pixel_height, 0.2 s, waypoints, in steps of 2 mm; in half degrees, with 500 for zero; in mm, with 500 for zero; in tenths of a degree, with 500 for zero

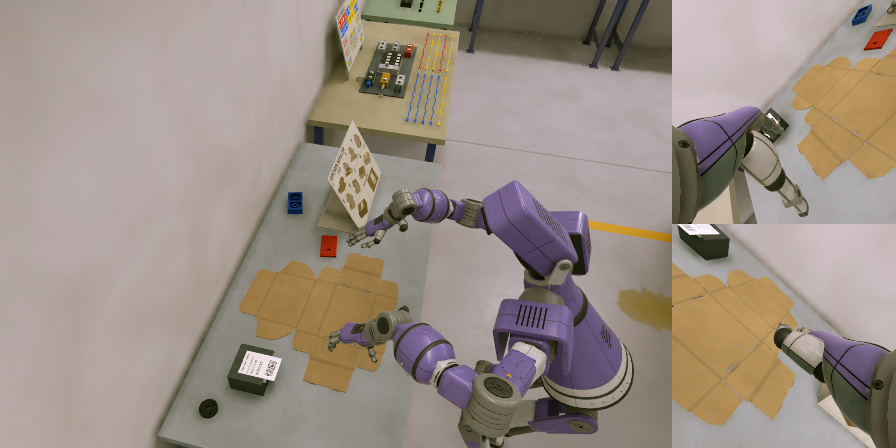R 176 1253 1149, 19 98 0, -97 19 13, 42, tips 56 91 68, 26 144 97, 4 153 102, -17 145 98. L 76 1192 699, 0 100 -8, 89 -4 -46, 96, tips 15 12 123, 21 -106 124, 4 -106 125, -12 -107 122. Base. Camera 2202, 1 71 71, 100 -2 0

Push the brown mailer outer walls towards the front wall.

R373246456498483491501t499500500 L343350486497502502500 B500500500
